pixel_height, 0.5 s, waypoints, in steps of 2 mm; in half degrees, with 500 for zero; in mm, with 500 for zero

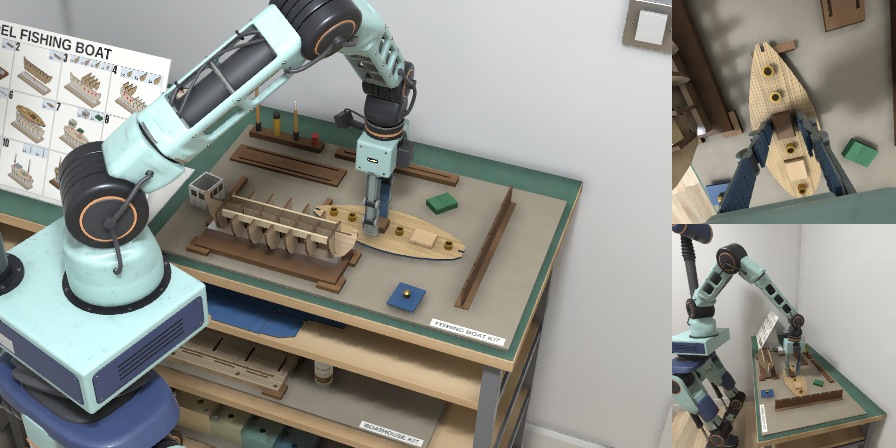R 75 1175 1441, -4 100 1, 38 1 93, 42. Camera 2017, 0 64 77, 100 0 0

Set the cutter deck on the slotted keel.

R376215421500500500461
